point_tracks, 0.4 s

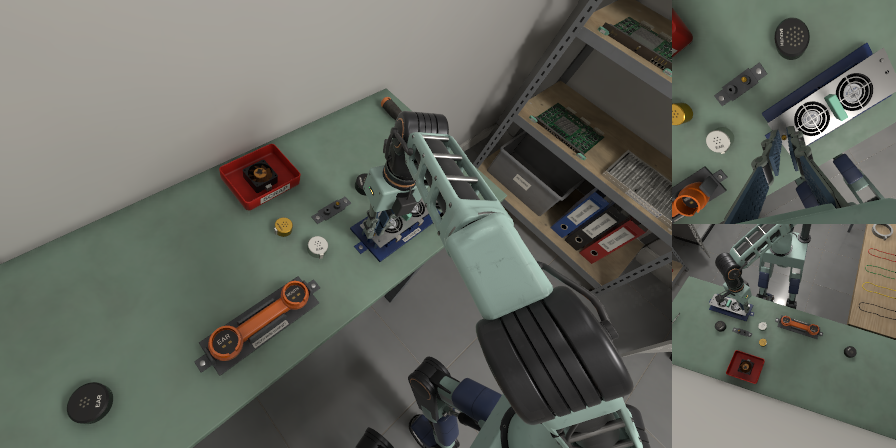R 84 9 801, -15 51 85, 92 -23 31, 13. Base. Camera 722, 15 -52 -84
0: (389.5, 194.8, 0.700)
1: (367.1, 228.8, 0.796)
2: (380.9, 225.2, 0.806)
base: (0.000, 0.000, 0.000)

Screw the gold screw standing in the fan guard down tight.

0: (387.9, 196.1, 0.699)
1: (369.3, 236.1, 0.789)
2: (375.7, 220.6, 0.812)
